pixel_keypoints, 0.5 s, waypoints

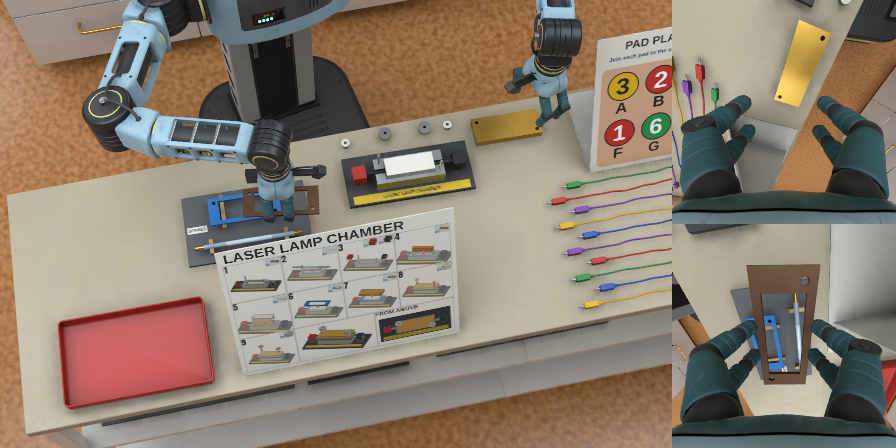R -106 -45 1854, 3 40 92, 4 92 -40, 54, tips 19 -35 131, 19 35 131, -19 35 131, -19 -35 131. L 394 -242 1926, 1 39 92, -47 -81 35, 68, tips 18 42 131, 19 -42 131, -19 -42 131, -19 42 131. Base. Camera 2625, -1 -39 -92

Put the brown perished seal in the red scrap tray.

R326493487339510486336553489t500511498i500483497m500483497r500517497 L710266500685287501711343500t500500500i500499500m500499500r500500500 B500500500
